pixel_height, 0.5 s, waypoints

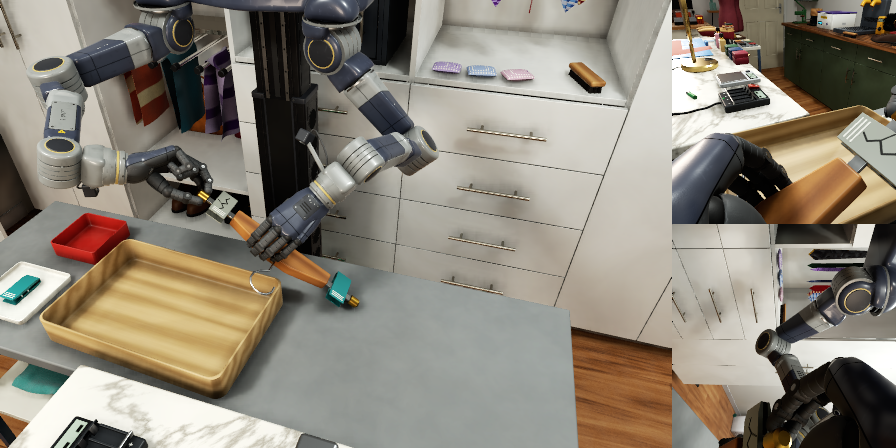R -256 527 776, 78 58 -24, 45 -26 86, 10, tips 14 33 124, 24 58 125, 6 59 125, -10 43 56, -22 42 50. L -142 601 737, -61 77 18, 44 14 89, 40, tips 15 -19 124, 21 -74 126, 4 -75 125, -12 -74 122, -28 -70 109. Base. Camera 743, 0 61 79, 100 0 0

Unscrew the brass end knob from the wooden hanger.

R200193217452463515490t500513496i499495498m500494497r500500500l501498501 L262236144500500499485t503461485i499521495m500513496r501506499l500502500 B499501500
